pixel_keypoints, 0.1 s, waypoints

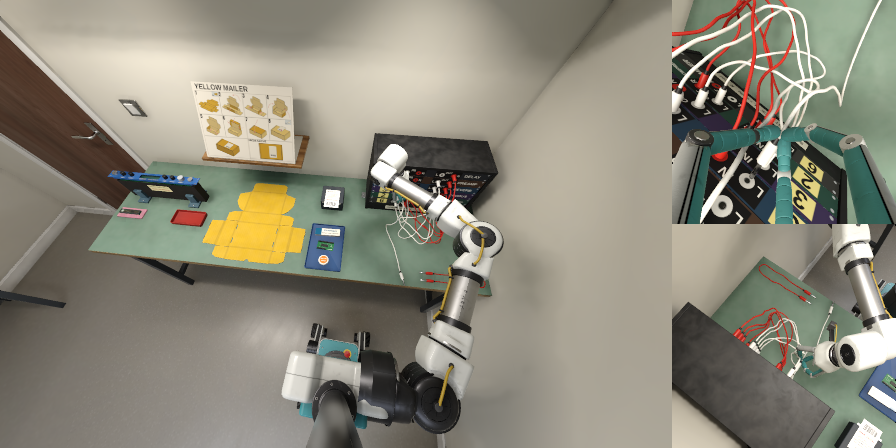R 298 -113 1017, 35 38 86, -94 12 33, 0, tips 0 -11 199, 3 1 199, -3 2 201. Base. Camera 1859, 0 -51 -86

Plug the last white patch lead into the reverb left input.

R561435511571456501557459515t500524490i470483483m535479479 B500500500
